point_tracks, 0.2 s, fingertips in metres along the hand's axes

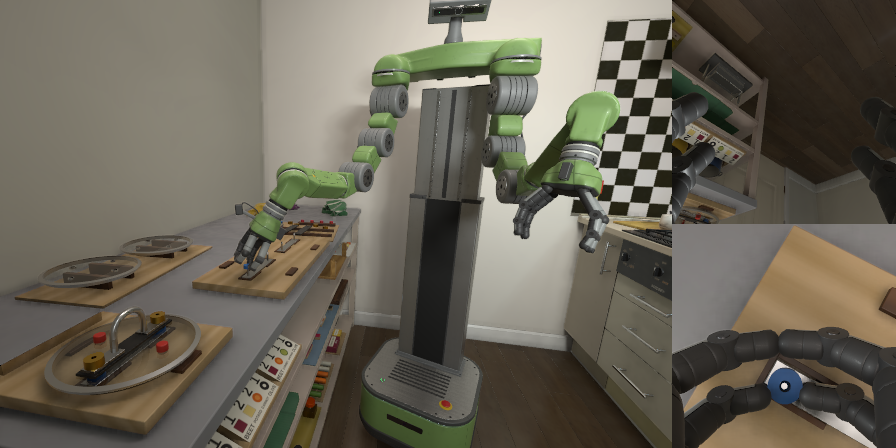R -241 106 821, -52 86 0, -33 -20 92, 0, tips 18 -9 130, 18 4 130, -18 17 130, -18 -16 130. L 422 25 623, -30 95 1, 60 19 -78, 96, tips 18 56 147, 18 -56 147, -18 -56 147, -18 56 147. Base. Camera 344, 3 -98 -22
0: (265.1, 224.2, 0.821)
1: (241.0, 265.6, 0.811)
2: (240.5, 263.1, 0.830)
3 thumb: (0.018, -0.009, 0.130)
4 index: (0.018, 0.004, 0.130)
5 middle: (-0.018, 0.017, 0.130)
6 ring: (-0.018, -0.016, 0.130)
10: (571.1, 176.9, 0.623)
11: (588.2, 243.1, 0.578)
12: (520.9, 229.7, 0.668)
13 thumb: (0.018, 0.056, 0.147)
14 index: (0.018, -0.056, 0.147)
15 middle: (-0.018, -0.056, 0.147)
16 ring: (-0.018, 0.056, 0.147)
base: (0.000, 0.000, 0.000)

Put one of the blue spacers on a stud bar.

0: (265.1, 224.5, 0.821)
1: (241.0, 265.9, 0.812)
2: (240.5, 263.4, 0.830)
3 thumb: (0.018, -0.007, 0.129)
4 index: (0.018, 0.001, 0.129)
5 middle: (-0.018, 0.014, 0.129)
6 ring: (-0.018, -0.014, 0.129)
10: (571.1, 176.9, 0.623)
11: (588.5, 243.1, 0.578)
12: (520.7, 229.6, 0.669)
14 index: (0.018, -0.057, 0.147)
15 middle: (-0.018, -0.057, 0.147)
16 ring: (-0.018, 0.057, 0.147)
